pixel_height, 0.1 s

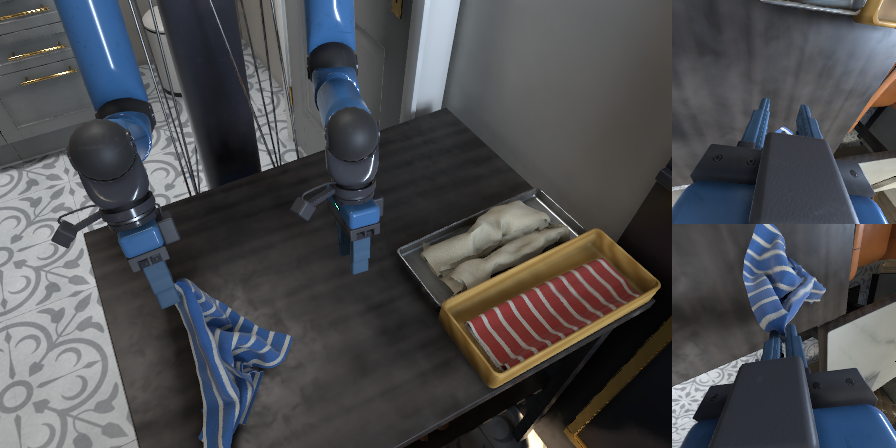R -246 627 408, 20 91 -35, 42 -40 -82, 10. L 24 683 518, 2 97 -22, 38 -21 -90, 39. Base. Camera 790, 0 76 65, 100 1 0

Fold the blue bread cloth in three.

R165283160502500498499 L340258102505514498500 B500500500
